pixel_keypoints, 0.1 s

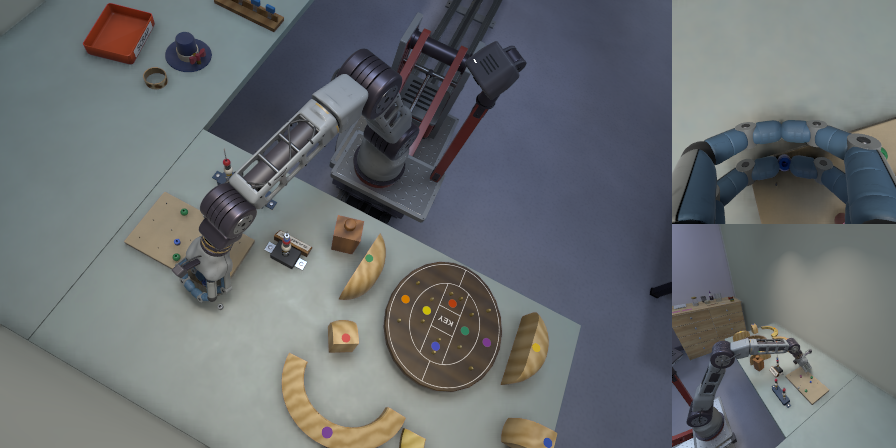R -300 139 950, -42 65 63, -73 -66 19, 0, tips 18 -8 130, 18 5 130, -18 13 130, -18 -12 130. Base. Camera 1781, 12 -40 -91

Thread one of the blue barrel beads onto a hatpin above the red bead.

R376544500t500502499i500497498m500497499r500502498
